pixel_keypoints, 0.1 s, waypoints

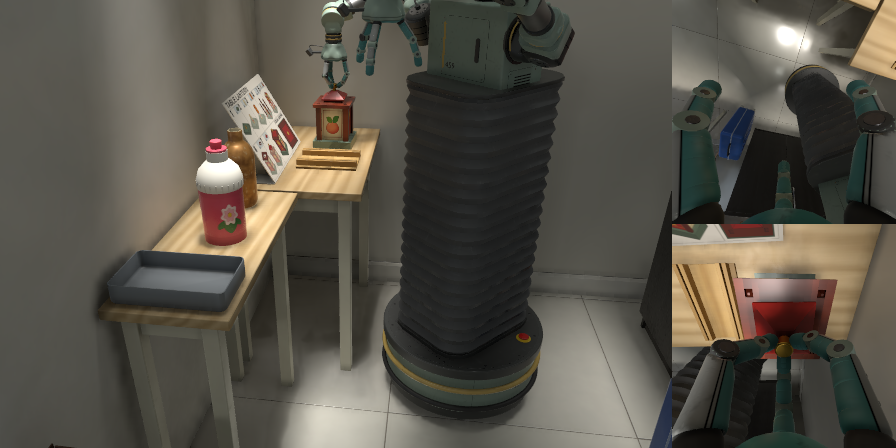R -6 -513 2120, 2 89 45, 65 -35 68, 16, tips 0 -16 145, 14 8 144, -13 8 144. L 106 -368 1313, 2 89 45, -59 -35 72, 142, tips 0 82 147, 71 -41 147, -71 -41 147. Base. Camera 1465, -2 -89 -45

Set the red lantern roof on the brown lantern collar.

R497245502495295504500293500t500511495i484492491m515491490 L546175500523250500569266500 B500500500
